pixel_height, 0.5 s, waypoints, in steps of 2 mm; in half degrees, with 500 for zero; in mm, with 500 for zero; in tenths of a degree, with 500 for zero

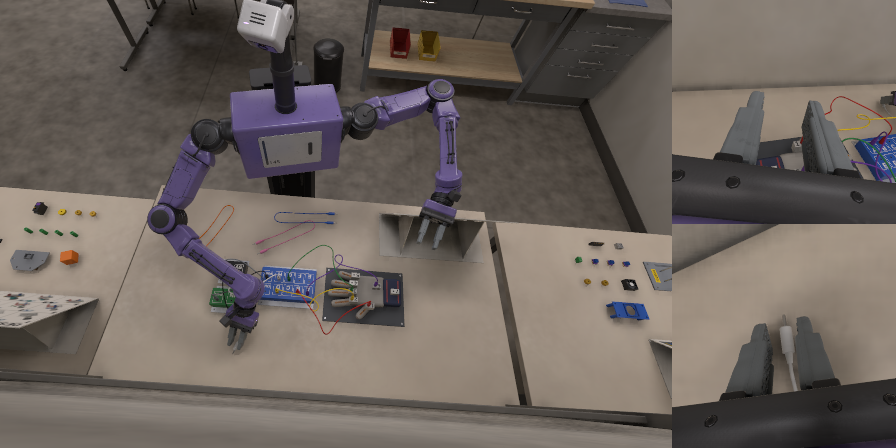R -264 1125 147, -24 70 -68, -94 0 34, 24. L 323 841 395, -37 24 -90, -93 0 38, 36. Base. Camera 1960, 5 88 47, 100 -6 0

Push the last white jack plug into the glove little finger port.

R236342409500500500500 L427242559 B500500500
